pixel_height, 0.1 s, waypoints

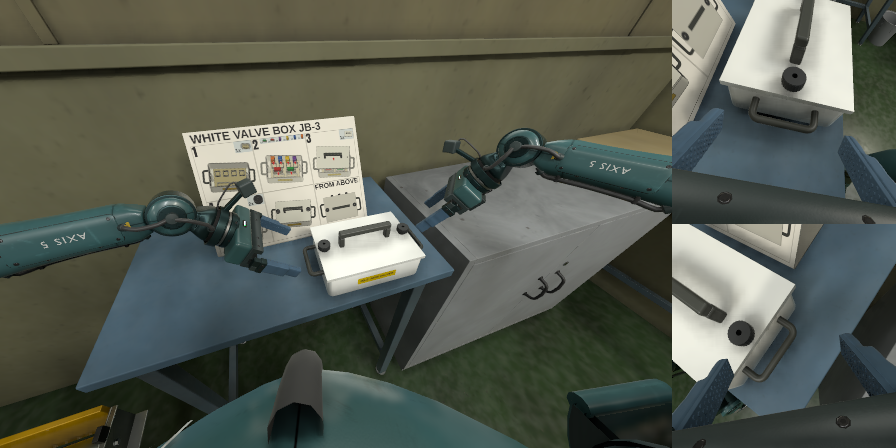R 218 334 419, -51 84 19, 45 7 89, 102. L -100 348 319, 72 65 24, 31 1 -95, 110. Base. Head -7 41. Camera 446, 0 66 75, 100 0 0

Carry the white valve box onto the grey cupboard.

R427215102507445521507 L288247098500502501500 B500500500 E499500
